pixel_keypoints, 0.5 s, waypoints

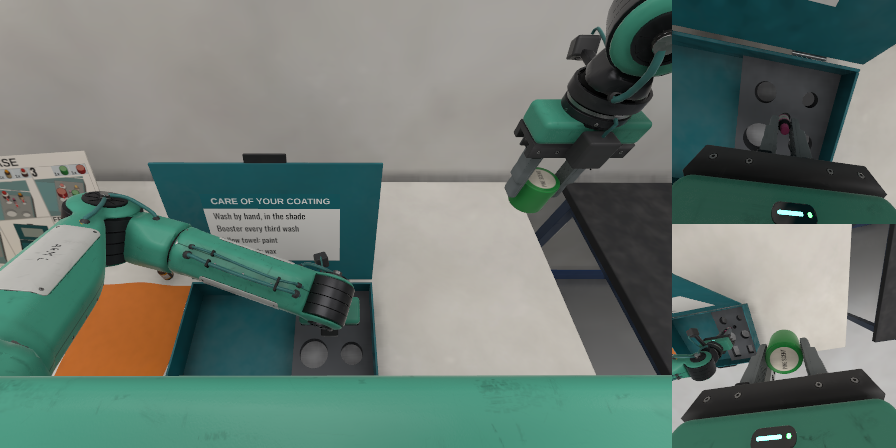R 273 -51 435, 0 58 82, 100 0 0, 47. L -11 207 694, 1 41 91, 100 0 0, 16. Base. Head 0 54. Camera 790, 0 -58 -82

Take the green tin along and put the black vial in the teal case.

R754330500675443500718443500 L493630522500643518488643518 B500500500
